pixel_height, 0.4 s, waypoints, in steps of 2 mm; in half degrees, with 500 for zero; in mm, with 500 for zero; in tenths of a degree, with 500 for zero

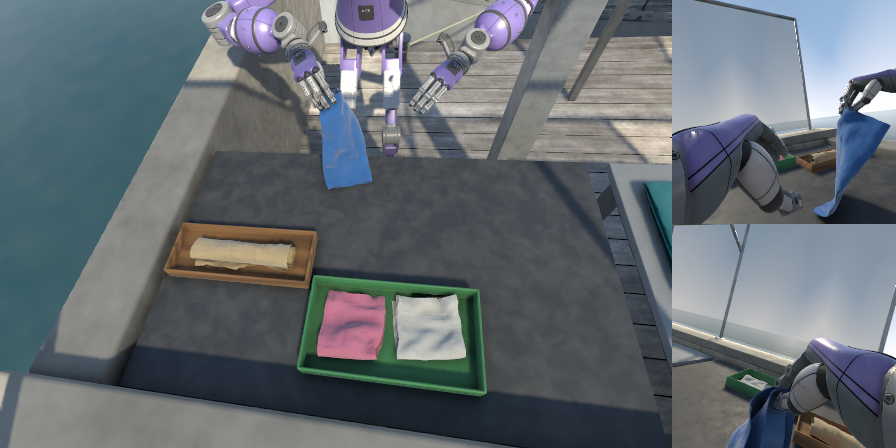R -80 589 728, 42 75 -51, -2 -56 -83, 0, tips 15 39 125, 26 49 125, 6 51 127, -13 47 122. L 147 661 779, -69 65 -33, 19 60 77, 53, tips 15 -13 125, 21 -81 126, 4 -81 125, -13 -82 122. Base. Camera 1647, -9 85 52, 99 11 0

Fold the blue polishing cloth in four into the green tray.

R320084554517501488501t503530487i493486494m499490495r500501500 L412093512512500509499t500500500i500500500m500501500r500501500 B500501500
